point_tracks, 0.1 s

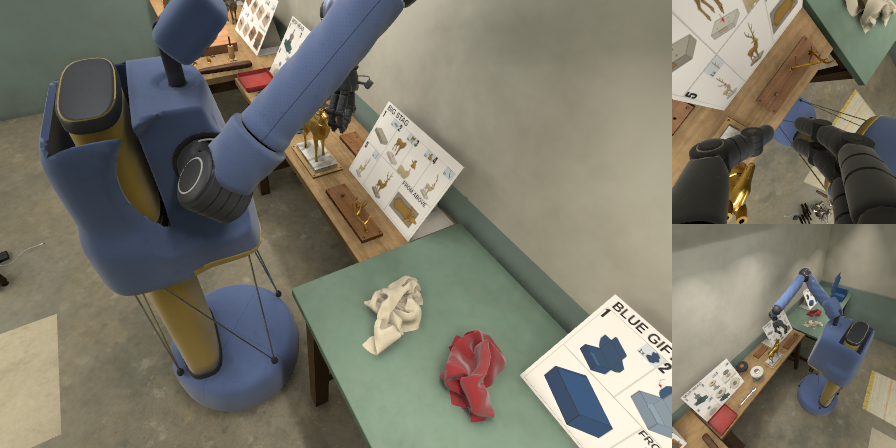R 18 -329 1324, -12 89 44, -45 34 -83, 24, tips 0 -24 176, 15 22 178, -15 22 178. Base. Camera 1773, 2 -69 -72
0: (345.3, 86.3, 1.272)
1: (343.4, 123.0, 1.342)
2: (337.6, 124.8, 1.306)
3: (0.000, -0.024, 0.176)
4: (0.015, 0.022, 0.178)
5: (-0.015, 0.022, 0.178)
base: (0.000, 0.000, 0.000)

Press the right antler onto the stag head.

0: (354.6, 102.5, 1.281)
1: (352.3, 140.0, 1.335)
2: (342.8, 139.4, 1.306)
3: (0.000, -0.024, 0.177)
